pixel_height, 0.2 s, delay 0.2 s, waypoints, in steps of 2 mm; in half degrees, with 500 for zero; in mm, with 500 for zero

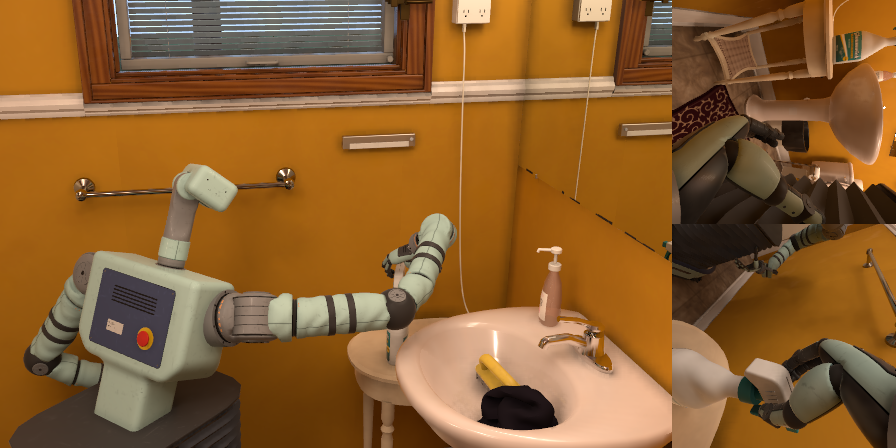R 170 801 1822, 9 85 52, -99 0 17, 32, tips 13 17 104, 18 62 106, 4 60 105. L -341 1096 1687, 55 -41 -73, -76 -61 -23, 81, tips 13 10 103, 18 -89 104, 3 -90 105. Camera 1700, 0 34 94, 100 0 0

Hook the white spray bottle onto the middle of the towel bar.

R399273450500501500475t500506500i500490500m499493500 L204397302500500500500t500500500i500500500m500500500
